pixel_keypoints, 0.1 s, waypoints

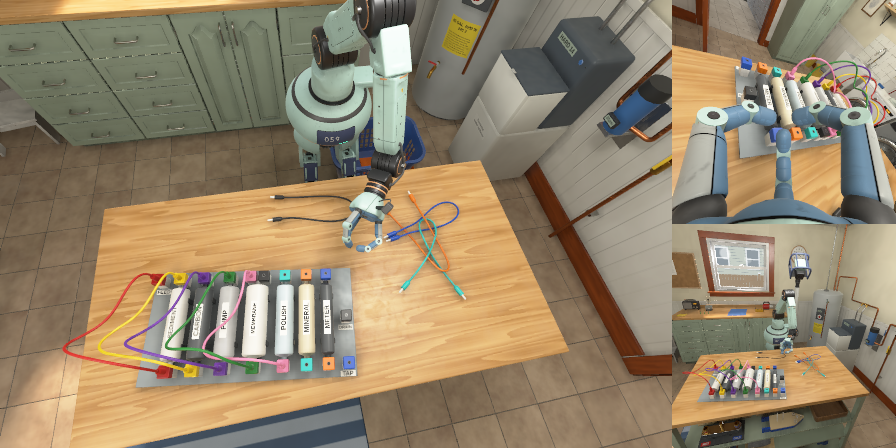R 40 62 815, -40 91 -13, -92 -39 11, 20, tips 0 -18 133, 16 9 133, -16 9 133. Base. Camera 937, 4 -44 -90

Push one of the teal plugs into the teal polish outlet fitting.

R545445490528510491514498516t500500501i500500500m499500500 B500499500
